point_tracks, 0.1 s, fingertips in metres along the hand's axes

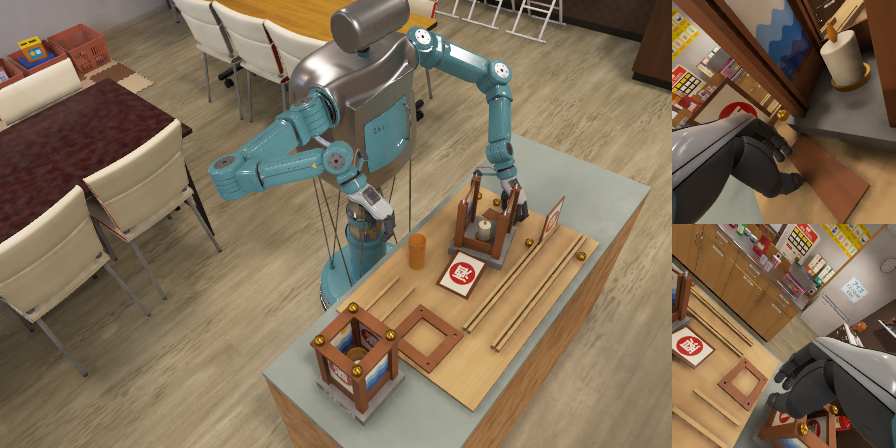R 110 17 1273, 10 68 72, 72 45 -52, 16, tips 15 31 124, 21 63 126, 4 62 125. L 586 -29 1702, 10 70 71, -50 -58 64, 29, tips 15 -25 125, 22 -69 125, 4 -69 125. Base. Camera 2101, -10 -68 -73
0: (377.0, 195.1, 1.186)
1: (373.2, 226.5, 1.283)
2: (384.4, 233.1, 1.264)
3 thumb: (0.015, 0.031, 0.124)
4 index: (0.021, 0.063, 0.126)
5 middle: (0.004, 0.062, 0.125)
10: (515.2, 187.4, 1.617)
11: (504.6, 210.1, 1.717)
12: (515.1, 218.4, 1.686)
13 thumb: (0.015, -0.025, 0.125)
14 index: (0.022, -0.069, 0.125)
15 middle: (0.004, -0.069, 0.125)
base: (0.000, 0.000, 0.000)

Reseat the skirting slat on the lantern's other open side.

0: (377.0, 195.0, 1.187)
1: (373.2, 226.4, 1.283)
2: (384.3, 233.0, 1.264)
5 middle: (0.004, 0.063, 0.125)
10: (517.9, 187.5, 1.616)
11: (506.9, 210.4, 1.716)
12: (518.7, 218.1, 1.686)
15 middle: (0.004, -0.069, 0.126)
